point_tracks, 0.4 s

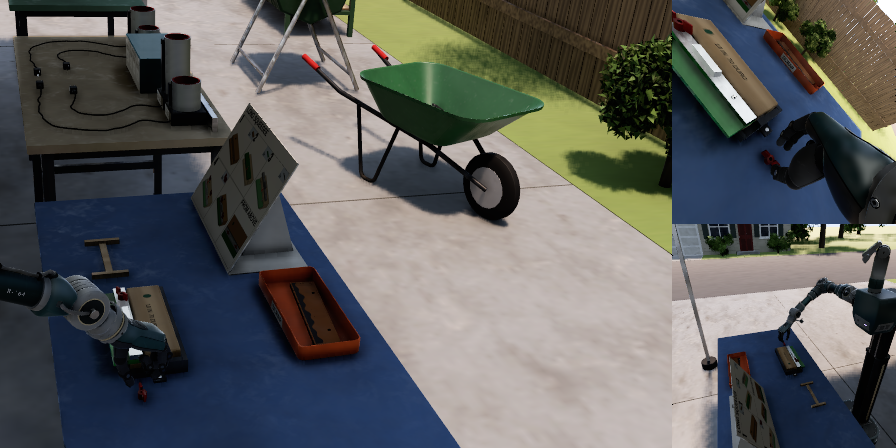R -344 267 1574, -5 89 45, 77 -25 59, 29, tips 15 25 125, 23 68 125, 7 69 126, -10 40 66, -22 39 60. Base. Camera 999, 8 -90 -43
0: (137.1, 316.5, 1.520)
1: (128.0, 378.6, 1.560)
2: (152.7, 368.9, 1.588)
3: (0.015, 0.025, 0.125)
4: (0.023, 0.068, 0.125)
5: (0.007, 0.069, 0.126)
6: (-0.010, 0.040, 0.066)
7: (-0.022, 0.039, 0.060)
base: (0.000, 0.000, 0.000)

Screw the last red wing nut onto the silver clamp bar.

0: (136.8, 318.0, 1.522)
1: (127.5, 379.9, 1.562)
2: (152.5, 370.6, 1.589)
3: (0.014, 0.025, 0.125)
6: (-0.010, 0.040, 0.065)
7: (-0.021, 0.039, 0.059)
